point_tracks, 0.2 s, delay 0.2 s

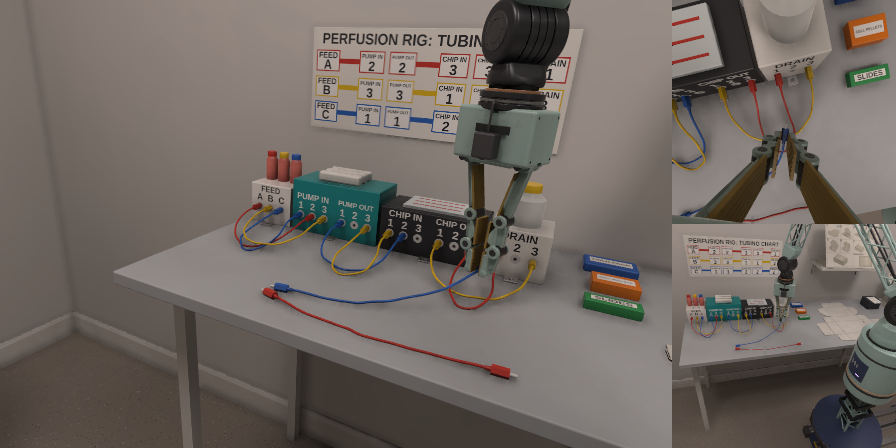R 236 57 714, -7 95 32, 67 28 -69, 12. Base. Camera 343, 6 -95 -32
0: (493.9, 186.6, 0.676)
1: (471.8, 255.2, 0.724)
2: (489.4, 261.6, 0.703)
base: (0.000, 0.000, 0.000)

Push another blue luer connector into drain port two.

0: (526.1, 183.5, 0.718)
1: (506.7, 250.2, 0.760)
2: (518.9, 252.7, 0.752)
